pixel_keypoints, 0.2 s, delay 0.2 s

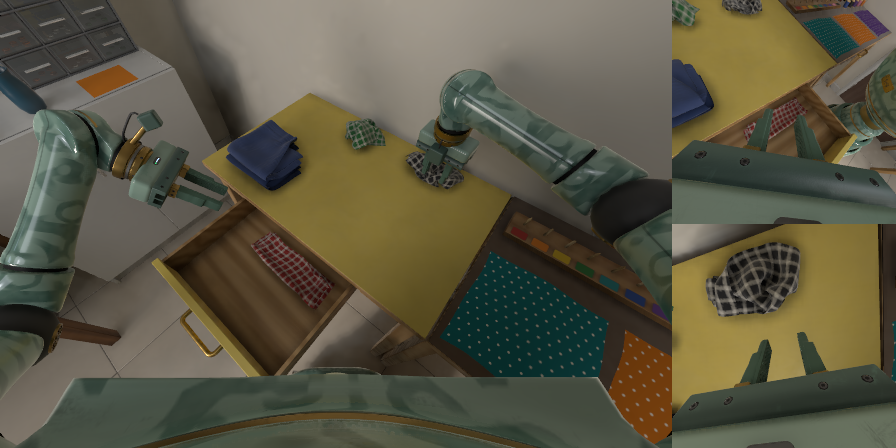R 242 -125 614, 10 45 89, 73 57 -37, 38. L -229 -53 484, 78 37 50, 3 78 -63, 31. Base. Head 0 58. Camera 1304, 0 -53 -85

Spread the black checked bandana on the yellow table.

R621356535598403529614420531 L308414518375469487384440484
